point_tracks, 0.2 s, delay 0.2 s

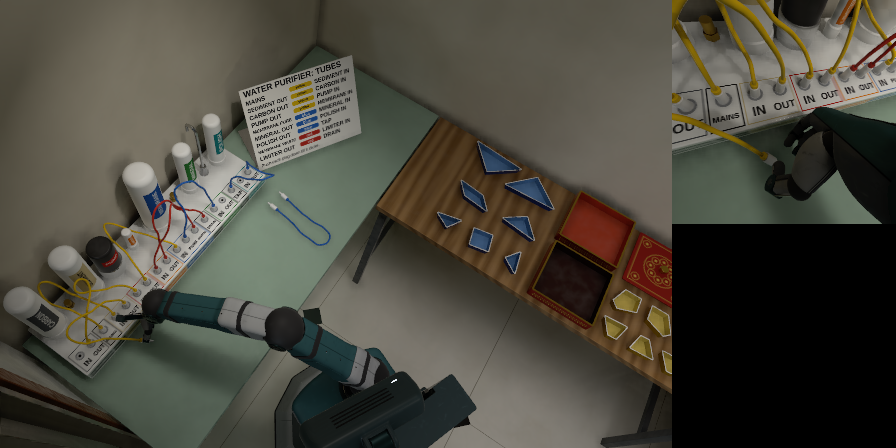R -549 319 1500, -27 85 46, -21 -52 83, 16, tips 17 25 106, 17 69 107, 6 44 74. Base. Camera 1580, 11 -45 -89
0: (150.2, 300.6, 1.445)
1: (145.4, 337.0, 1.485)
2: (146.5, 328.5, 1.515)
3: (0.017, 0.025, 0.106)
4: (0.017, 0.069, 0.107)
5: (0.006, 0.044, 0.074)
base: (0.000, 0.000, 0.000)

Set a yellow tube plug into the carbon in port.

0: (148.2, 303.6, 1.450)
1: (144.0, 339.9, 1.490)
2: (145.1, 331.4, 1.520)
